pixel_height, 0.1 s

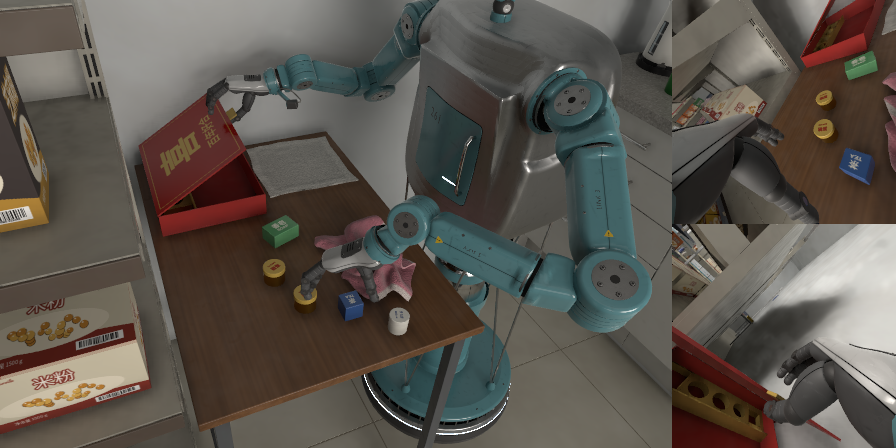R -258 623 1178, -58 81 -9, -80 -59 -12, 37, tips 15 21 124, 21 73 125, 4 72 126. L 37 695 655, 0 100 0, 99 0 -11, 96, tips 15 12 123, 21 -106 124, 4 -106 125. Base. Camera 827, 3 63 77, 100 -4 0

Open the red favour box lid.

R206099248500500500499t500500500i500500500m500500500 L341292132 B500500500
